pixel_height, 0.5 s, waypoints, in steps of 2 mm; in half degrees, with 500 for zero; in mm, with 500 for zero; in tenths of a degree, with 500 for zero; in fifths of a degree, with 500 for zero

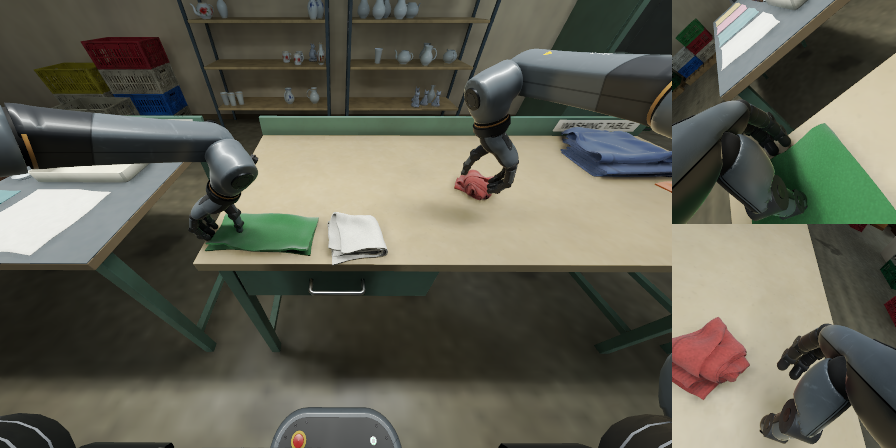R 377 329 505, -10 97 24, 88 20 -44, 55, tips 17 11 124, 27 82 125, 6 82 125, -16 82 121. L -288 420 405, 4 100 4, 100 -4 -6, 54, tips 16 -12 123, 27 -82 125, 6 -82 124, -16 -82 121. Base. Head 0 45. Camera 1238, 0 71 71, 100 0 0

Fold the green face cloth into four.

R478175455500500500501t499500500i500501500m500500500r500499500 L225228408500500500490t500495500i500505500m500505500r500505500 B500500500
